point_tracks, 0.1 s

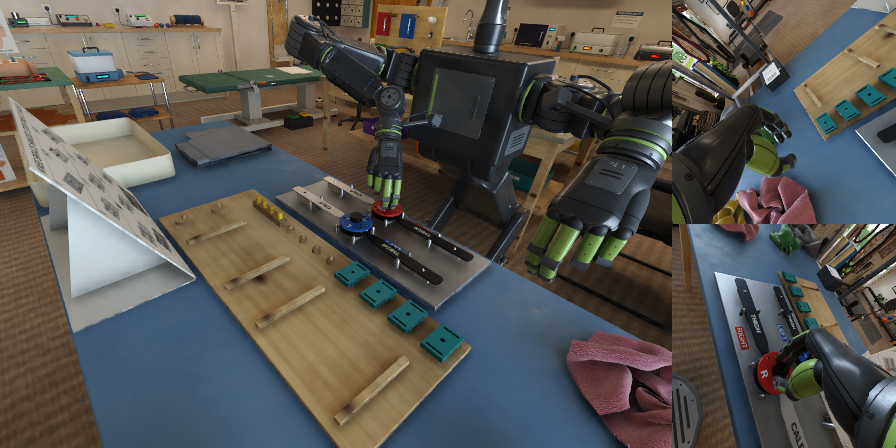R 122 -55 786, -5 83 55, -9 54 -83, 18, tips 15 30 124, 24 64 125, 6 63 124, -10 40 64, -21 40 58. L 268 48 421, -4 84 54, 75 -33 57, 25, tips 15 -27 124, 24 -67 125, 6 -67 125, -10 -40 66, -21 -39 60. Base. Camera 440, 4 -84 -55
0: (394.2, 150.9, 0.720)
1: (386.5, 195.7, 0.802)
2: (387.1, 203.7, 0.770)
3: (0.015, 0.030, 0.124)
4: (0.024, 0.064, 0.125)
5: (0.006, 0.063, 0.124)
6: (-0.010, 0.040, 0.064)
7: (-0.021, 0.040, 0.058)
10: (591.3, 173.3, 0.356)
11: (555.0, 254.2, 0.434)
12: (540.9, 268.4, 0.408)
13: (0.015, -0.027, 0.124)
14: (0.024, -0.067, 0.125)
15: (0.006, -0.067, 0.125)
16: (-0.010, -0.040, 0.066)
17: (-0.021, -0.039, 0.060)
base: (0.000, 0.000, 0.000)

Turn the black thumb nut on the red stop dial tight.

0: (394.0, 150.9, 0.720)
1: (387.0, 197.3, 0.795)
2: (386.3, 201.9, 0.776)
3: (0.018, 0.059, 0.113)
4: (0.021, 0.048, 0.120)
5: (0.005, 0.051, 0.120)
6: (-0.010, 0.040, 0.061)
7: (-0.021, 0.039, 0.056)
10: (590.5, 172.8, 0.356)
11: (554.5, 253.7, 0.434)
12: (540.4, 267.8, 0.409)
17: (-0.021, -0.039, 0.059)
